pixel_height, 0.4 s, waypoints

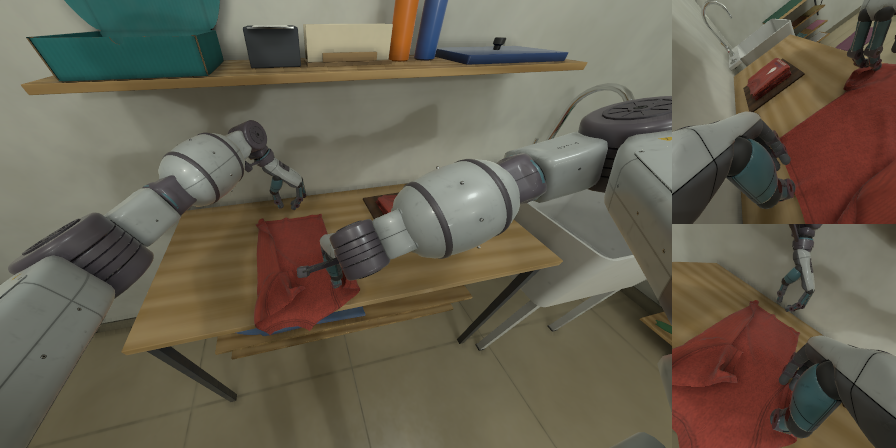R -8 511 358, -1 100 0, -21 0 98, 42, tips 21 27 153, 30 89 155, 6 90 154. L -175 496 640, -16 99 -2, -97 -17 -20, 24, tips 21 -36 153, 30 -80 154, 6 -80 154. Base. Camera 592, 0 68 73, 100 0 0

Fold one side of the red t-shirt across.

R338270082500500500501t500500500i500500500m500500500 L288203096501500492500t500500500i500499500m500500500 B500500500
